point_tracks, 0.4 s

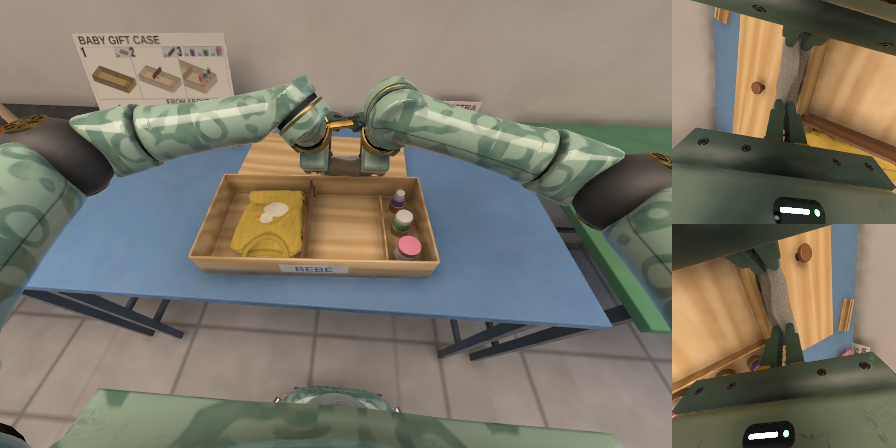R 64 -148 540, -9 2 100, 5 -100 3, 6. L -20 -151 537, 17 2 99, -6 100 -1, 4. Base. Head 4 54. Camera 487, 0 -59 -81
0: (377.1, 137.9, 0.420)
1: (362.7, 163.7, 0.539)
2: (363.2, 152.2, 0.540)
10: (312.4, 135.6, 0.418)
11: (325.9, 161.4, 0.537)
12: (326.5, 150.9, 0.537)
base: (0.000, 0.000, 0.000)
head: (0.069, 0.941)

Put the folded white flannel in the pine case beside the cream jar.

0: (376.7, 146.6, 0.417)
1: (362.4, 170.5, 0.537)
2: (362.8, 159.5, 0.537)
10: (312.0, 144.4, 0.416)
11: (325.6, 167.5, 0.534)
12: (326.1, 158.7, 0.535)
head: (0.067, 0.941)
